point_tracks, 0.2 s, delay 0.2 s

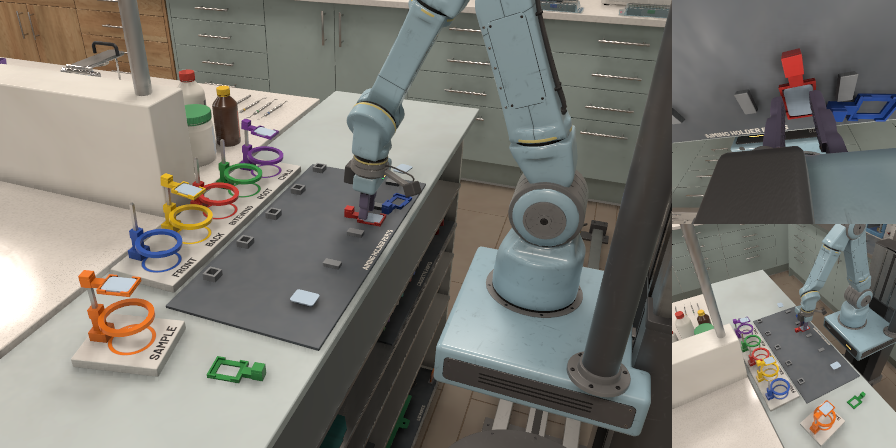R 54 -24 1198, -8 84 54, 37 -48 79, 26. Camera 1529, -2 -86 -51
0: (370.2, 154.2, 1.133)
1: (359.4, 216.2, 1.180)
2: (367.5, 205.1, 1.216)

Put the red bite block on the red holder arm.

0: (359.6, 153.4, 1.148)
1: (344.8, 213.4, 1.197)
2: (352.8, 202.6, 1.233)
